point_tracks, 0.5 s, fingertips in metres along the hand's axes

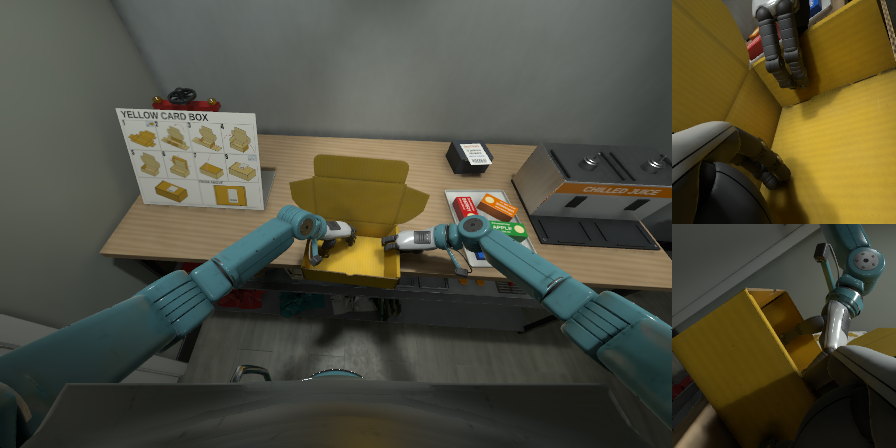R 168 75 731, -28 31 91, -95 -20 -23, 17, tips 16 33 123, 19 66 126, 4 66 125. L 7 72 751, 0 57 82, -84 44 -31, 66, tips 15 -7 124, 21 -87 125, 4 -89 125. Base. Head 0 54. Camera 1430, 0 -58 -81
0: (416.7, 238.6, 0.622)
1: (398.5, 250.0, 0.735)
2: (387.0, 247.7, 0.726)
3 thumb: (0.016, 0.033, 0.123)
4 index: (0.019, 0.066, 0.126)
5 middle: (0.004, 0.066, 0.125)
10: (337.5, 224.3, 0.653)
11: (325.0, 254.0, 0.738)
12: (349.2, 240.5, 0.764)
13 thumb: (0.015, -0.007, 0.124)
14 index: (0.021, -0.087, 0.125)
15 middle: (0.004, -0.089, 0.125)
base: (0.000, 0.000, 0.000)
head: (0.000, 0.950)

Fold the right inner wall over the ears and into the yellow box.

0: (417.6, 237.7, 0.620)
1: (397.4, 248.7, 0.731)
2: (391.1, 247.4, 0.727)
3 thumb: (0.018, 0.066, 0.107)
4 index: (0.020, 0.039, 0.115)
5 middle: (0.004, 0.054, 0.120)
10: (336.6, 227.2, 0.660)
11: (325.9, 255.5, 0.746)
12: (345.5, 244.8, 0.768)
13 thumb: (0.016, -0.010, 0.124)
15 middle: (0.004, -0.080, 0.126)
